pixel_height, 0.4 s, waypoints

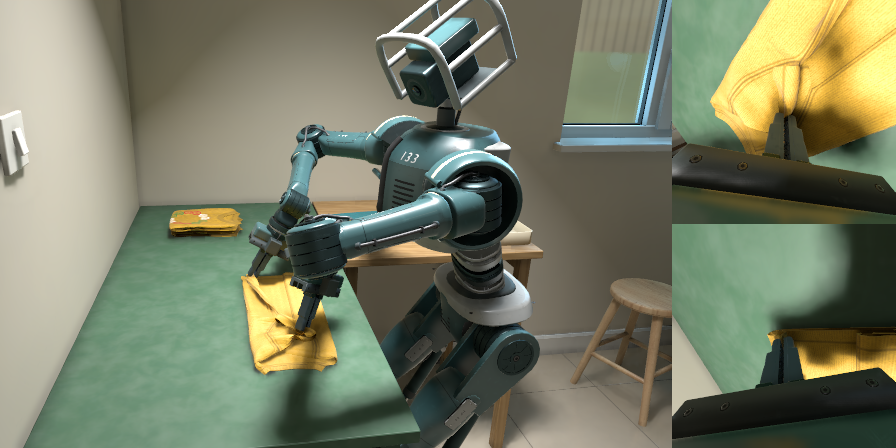R -193 591 1317, -49 87 -8, 85 50 15, 3. L -52 587 1047, -29 91 -30, 63 42 65, 3. Base. Camera 616, 1 33 95, 100 -3 0

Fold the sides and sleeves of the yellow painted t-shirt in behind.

R253272024500500500497 L302325027501500501497 B500500500
